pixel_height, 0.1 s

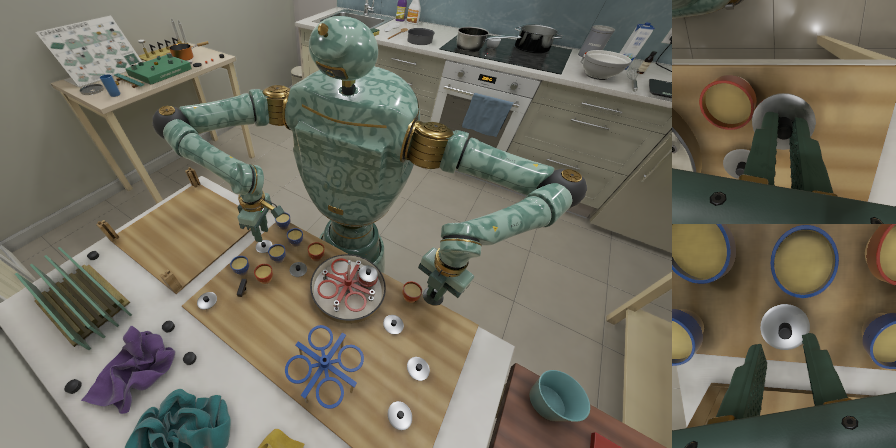R -225 693 597, 0 100 0, -26 0 -96, 31. L 254 682 388, -1 100 -1, 68 0 -74, 12. Base. Camera 773, 0 74 68, 100 0 0

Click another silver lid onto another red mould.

R260232079 L421282101501493501488 B500500500
